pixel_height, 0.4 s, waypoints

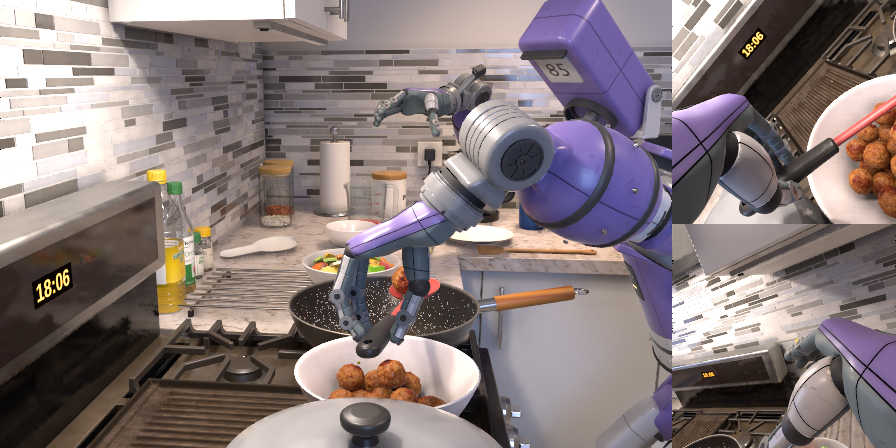R 145 95 1389, -30 50 -81, -94 -32 15, 96, tips 15 -12 123, 21 106 124, 4 106 125, -13 107 122. L 43 254 659, -10 99 -12, 95 6 -31, 18, tips 16 -29 124, 22 -61 126, 5 -63 125, -12 -61 122. Camera 454, 0 21 98, 100 1 0

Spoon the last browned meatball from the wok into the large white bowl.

R407121359 L481372218490448501485t502469488i498520491m499507497r500503499
